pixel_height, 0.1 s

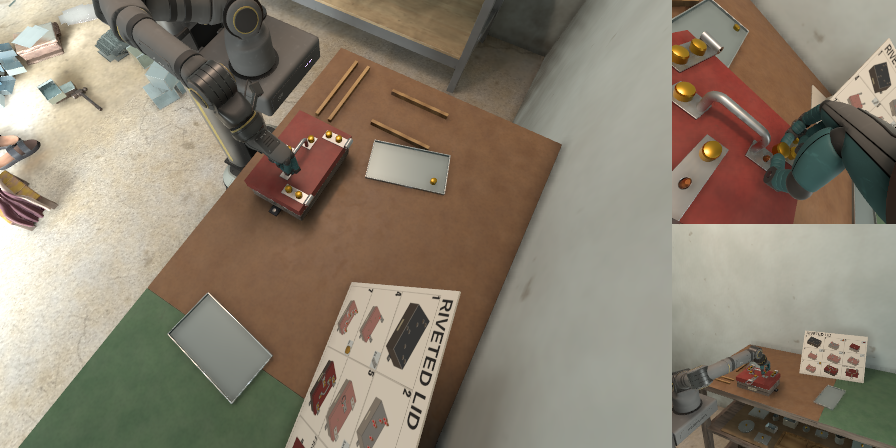R -119 602 354, 2 100 -2, 81 -3 -59, 5, tips 15 26 90, 15 50 91, 6 37 56. Base. Camera 702, -1 94 35, 100 1 0

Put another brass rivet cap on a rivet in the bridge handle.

R284171090500500500495t501503499i501496498m500500500
